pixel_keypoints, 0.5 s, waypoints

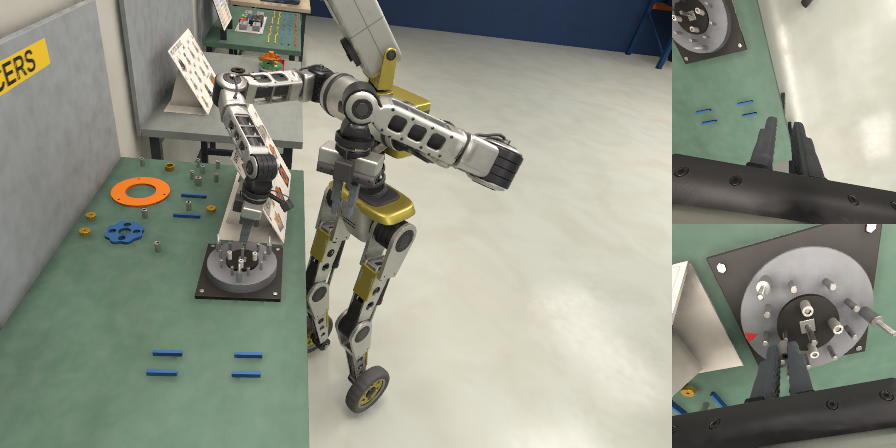R -239 30 1190, -31 79 53, 6 57 -82, 11. L 12 -29 882, -14 84 52, 93 30 -23, 18. Base. Camera 824, 12 -82 -56

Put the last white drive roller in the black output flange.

R418464500408516497408523504 L515390500 B500500500
